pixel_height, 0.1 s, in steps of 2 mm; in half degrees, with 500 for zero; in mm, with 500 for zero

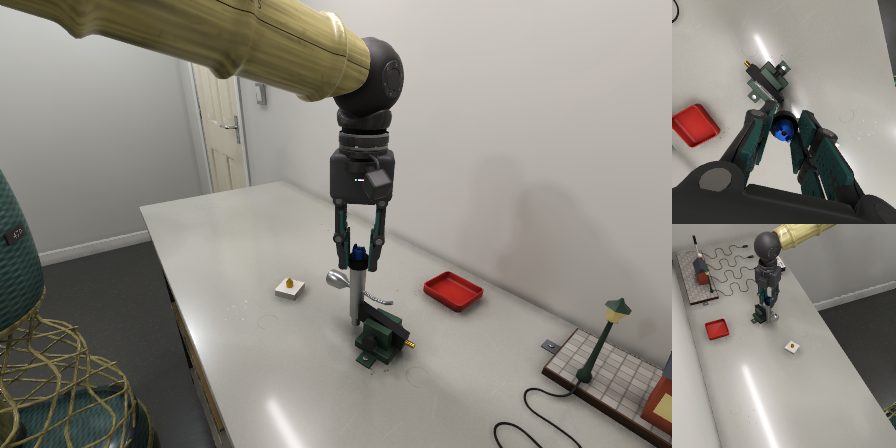R 36 224 392, 0 100 -1, -99 0 14, 29. Camera 1225, 0 42 91, 100 -1 0

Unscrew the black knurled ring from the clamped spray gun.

R358251500501445501471
